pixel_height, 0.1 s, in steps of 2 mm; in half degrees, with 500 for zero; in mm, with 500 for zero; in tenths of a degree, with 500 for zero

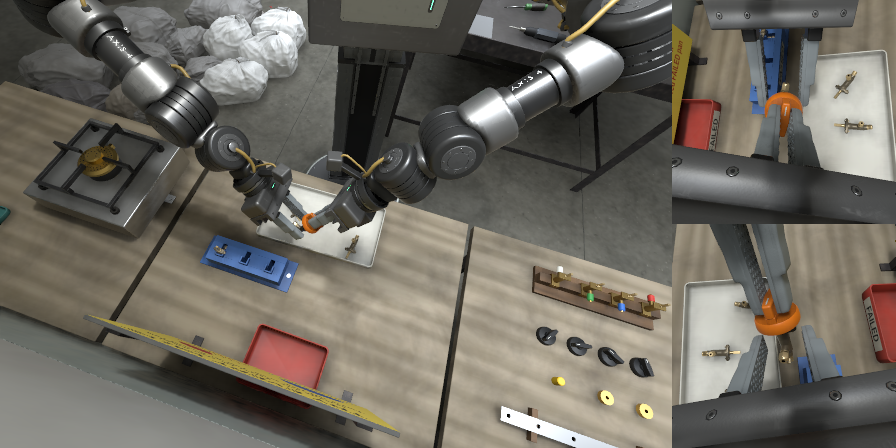R -42 588 277, 61 73 -31, -23 -21 -95, 38. L -6 558 276, -65 76 -2, 40 35 85, 10. Base. Camera 1562, 5 90 43, 100 -5 0

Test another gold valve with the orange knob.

R299224487500500500500 L317218502500500500490 B500500500
